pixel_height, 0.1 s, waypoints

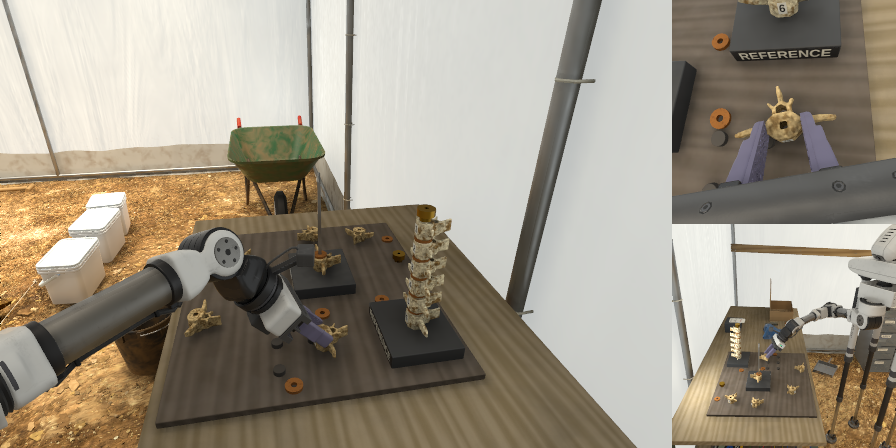R -26 446 516, 59 76 26, 40 0 -92, 34. Base. Camera 502, 0 45 89, 100 0 0

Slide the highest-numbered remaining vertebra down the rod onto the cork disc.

R318318075500500500490 B500500500
